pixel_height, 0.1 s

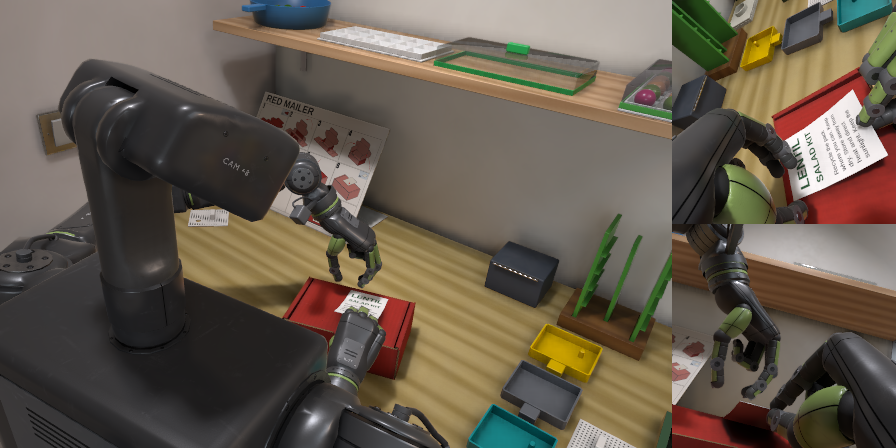R 65 607 733, 15 34 93, 31 -91 28, 0, tips 15 40 124, 17 51 125, 7 45 64, -10 43 57, -22 41 52. L 61 594 832, -1 100 0, -99 -1 15, 29, tips 15 -25 124, 23 -69 125, 7 -68 125, -10 -40 66, -22 -39 59. Base. Camera 715, 3 50 87, 100 -6 0

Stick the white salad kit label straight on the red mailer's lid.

R353316107t504506498i501494498m500500499r500500500l500500500 L362283112500500500501t500500500i500500500m500500500r500500500l500500500 B500500500
